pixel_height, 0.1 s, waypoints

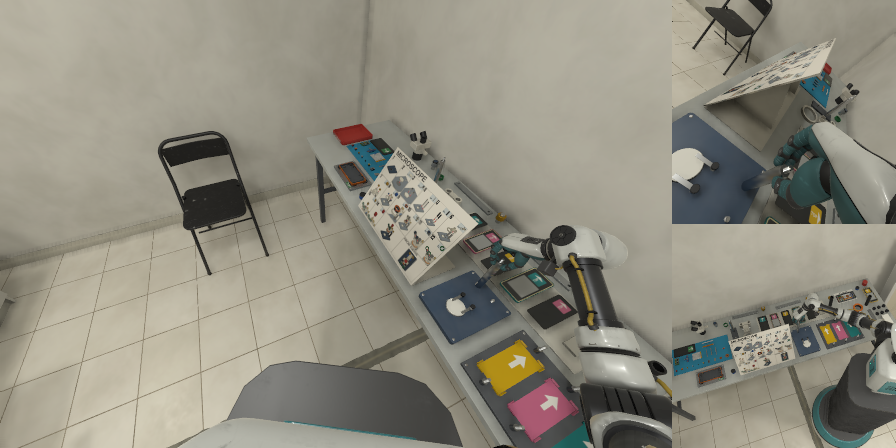R 477 617 377, 0 100 0, -46 0 89, 12, tips 14 35 124, 23 61 126, 6 63 125, -10 40 62, -21 39 56. Base. Camera 783, 0 76 65, 100 0 0

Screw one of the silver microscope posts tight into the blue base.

R500263166500518500488t503514495i499493498m500491496r500500497l501501499 B500500500
